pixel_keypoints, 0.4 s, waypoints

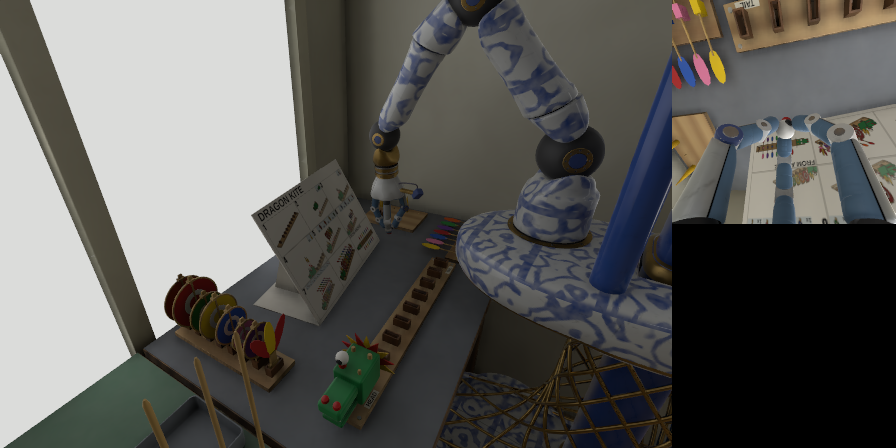R 148 1 973, 12 85 50, -94 26 -21, 18, tips 0 -15 147, 16 10 147, -14 9 147. Base. Camera 592, -4 -89 -46

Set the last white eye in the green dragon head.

R546453390553517390544520397t500504498i496497498m505497498 B500500500
